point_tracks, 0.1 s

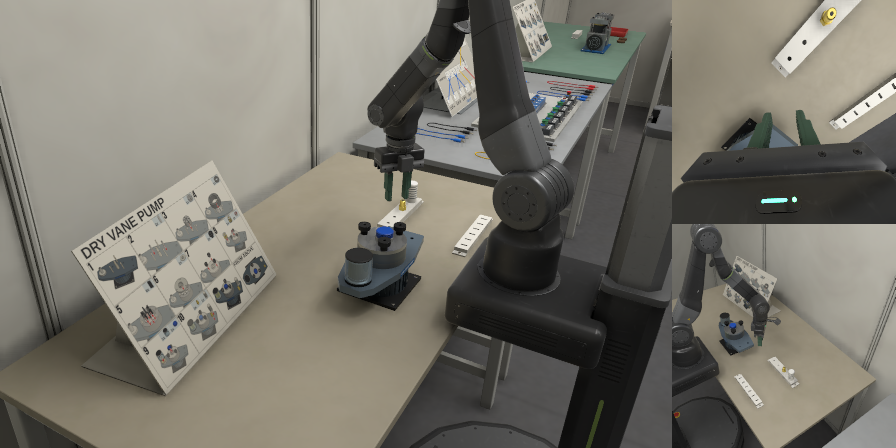R 149 -73 1508, -1 88 47, 94 -15 31, 34. Base. Camera 799, 1 -88 -48
0: (398.9, 147.3, 1.451)
1: (385.7, 194.8, 1.499)
2: (405.7, 191.9, 1.516)
base: (0.000, 0.000, 0.000)

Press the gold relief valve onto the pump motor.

0: (401.8, 144.9, 1.513)
1: (390.8, 191.6, 1.557)
2: (406.7, 186.5, 1.584)
